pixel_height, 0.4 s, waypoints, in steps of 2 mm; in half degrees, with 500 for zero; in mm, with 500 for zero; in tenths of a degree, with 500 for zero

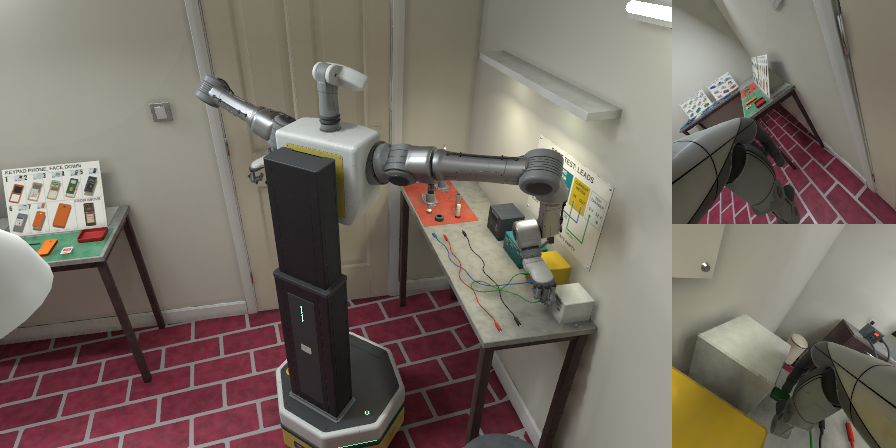R 616 1054 1146, 6 99 -9, 13 -10 -99, 1, tips 18 40 121, 18 67 123, 7 48 68, -11 47 60. L -368 912 1800, -5 100 8, 100 5 1, 15, tips 16 -29 122, 18 -73 124, 7 -47 80, -11 -43 71. Base. Camera 1894, -3 53 85, 100 5 0

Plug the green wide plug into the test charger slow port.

R544300420500500500499t500511496i502489495m500500500r500499501 L261182491500500500499t500500500i500500500m500500500r500500500 B500500500
